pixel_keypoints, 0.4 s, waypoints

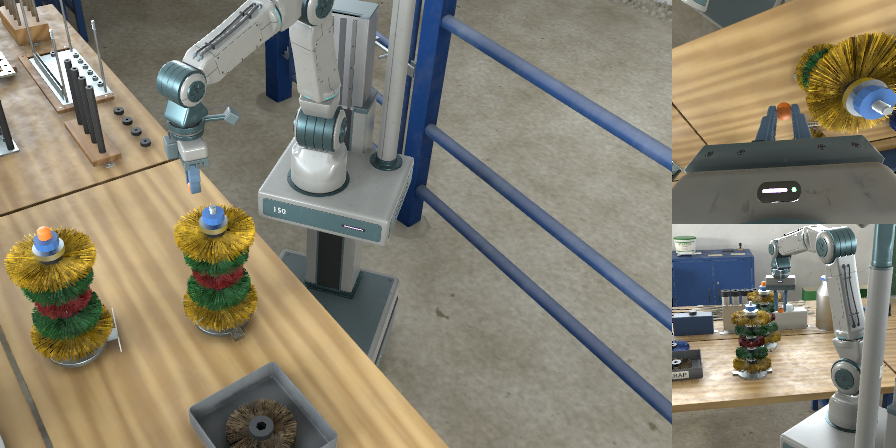R -286 -82 1404, -4 75 66, 39 62 -68, 21. Base. Camera 1944, 5 -76 -65

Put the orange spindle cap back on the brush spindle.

R363348426364426424372432438 B500500500
